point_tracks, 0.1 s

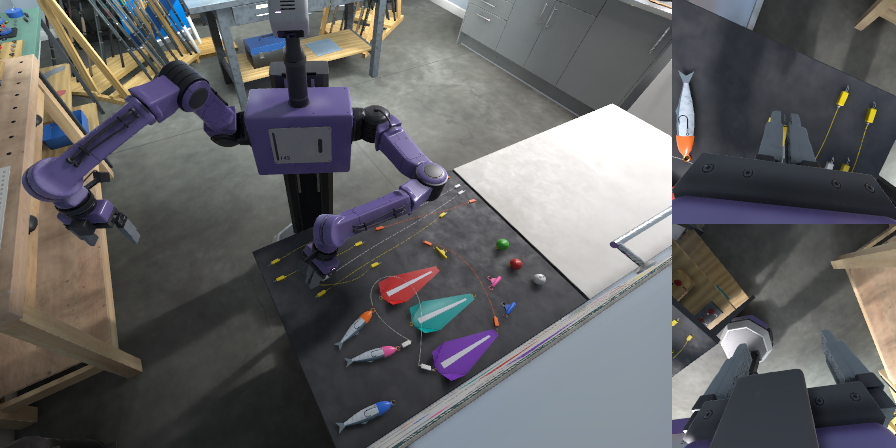R -561 36 788, 0 59 81, -100 4 -4, 94. L -69 169 924, -27 74 62, -64 -62 45, 11. Base. Camera 934, 1 -59 -81
0: (81.5, 207.2, 0.692)
1: (135.5, 236.3, 0.791)
2: (89.2, 238.3, 0.786)
10: (321.7, 252.7, 0.850)
11: (308.5, 276.6, 0.931)
12: (314.8, 283.9, 0.917)
base: (0.000, 0.000, 0.000)

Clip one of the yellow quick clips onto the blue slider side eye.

0: (81.5, 207.3, 0.692)
1: (135.5, 236.3, 0.791)
2: (89.1, 238.3, 0.786)
10: (343.7, 238.8, 0.873)
11: (331.6, 265.9, 0.949)
12: (336.5, 269.8, 0.942)
